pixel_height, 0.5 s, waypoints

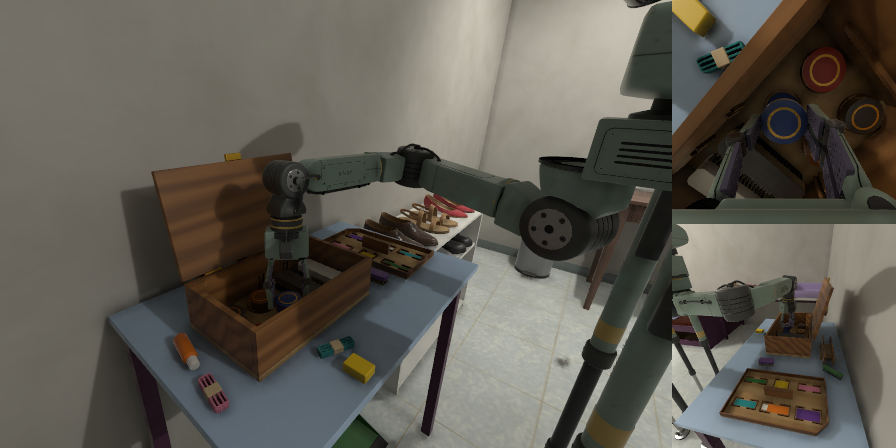R -88 382 563, 1 99 -11, -99 0 -12, 55. Base. Camera 456, 1 36 93, 100 -3 0

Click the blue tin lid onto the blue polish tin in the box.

R289306049500500500492 B500500500
